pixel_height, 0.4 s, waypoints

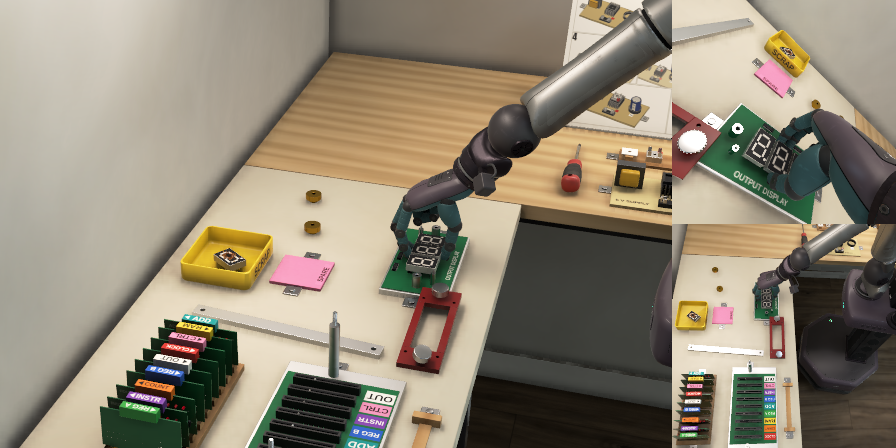R 153 865 1465, 0 100 2, -97 0 23, 38, tips 15 18 124, 23 71 125, 6 70 125, -10 43 56, -22 42 51. Base. Camera 898, 1 49 87, 100 -2 0

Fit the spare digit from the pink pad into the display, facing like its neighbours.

R425255020499501499486t503535489i498483496m499481493r499500500l501499501 B500500500
